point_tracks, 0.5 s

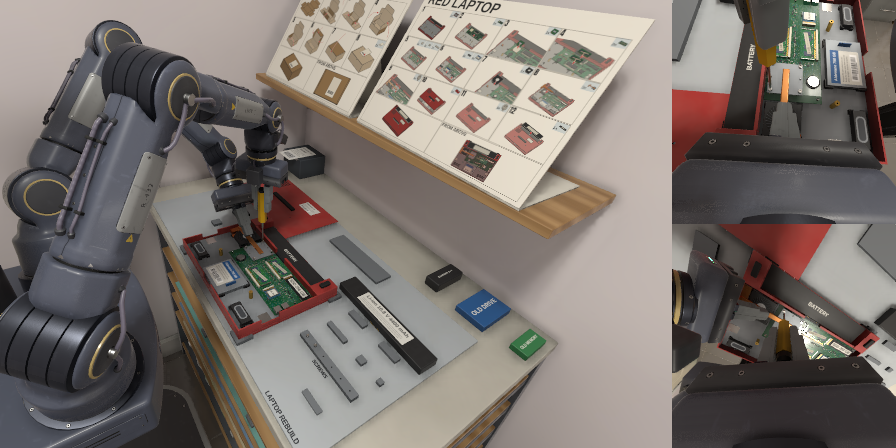R -179 -45 896, -10 82 56, 95 25 -20, 16. L -231 19 962, 35 94 -7, -81 26 -53, 0. Base. Camera 620, 10 -83 -55
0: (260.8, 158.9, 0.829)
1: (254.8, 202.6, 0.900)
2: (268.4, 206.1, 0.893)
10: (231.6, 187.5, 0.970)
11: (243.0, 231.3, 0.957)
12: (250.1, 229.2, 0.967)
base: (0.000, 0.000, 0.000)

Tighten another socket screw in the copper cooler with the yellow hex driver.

0: (260.0, 158.9, 0.830)
1: (257.7, 205.9, 0.889)
2: (264.0, 203.0, 0.903)
10: (231.6, 188.5, 0.971)
11: (243.0, 232.2, 0.958)
12: (250.1, 230.2, 0.969)
